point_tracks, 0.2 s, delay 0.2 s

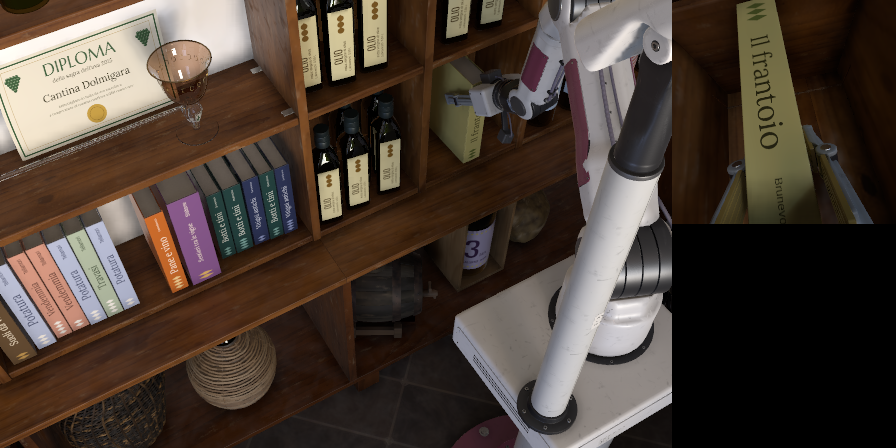R 284 -292 1766, -35 -17 92, -88 40 -26, 45. Camera 1396, -5 -62 -78
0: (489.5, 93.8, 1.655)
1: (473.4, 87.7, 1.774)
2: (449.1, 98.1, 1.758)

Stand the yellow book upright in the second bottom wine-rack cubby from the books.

0: (489.1, 95.3, 1.658)
1: (477.7, 87.1, 1.781)
2: (444.1, 101.5, 1.758)
